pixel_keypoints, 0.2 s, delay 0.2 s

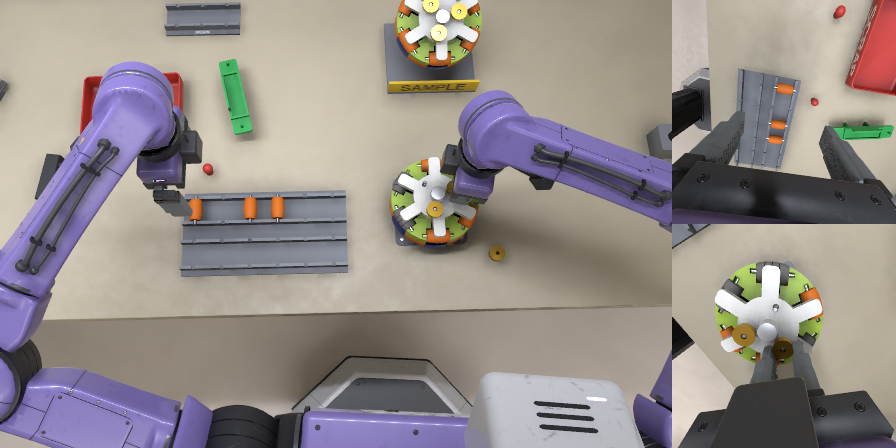R 195 -56 919, 0 28 96, 21 -94 28, 24. L -219 -69 843, 0 28 96, -3 -96 28, 94. Base. Camera 963, 0 -29 -96

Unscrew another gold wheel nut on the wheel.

R639391503631450505613425500 L322374500 B500500500
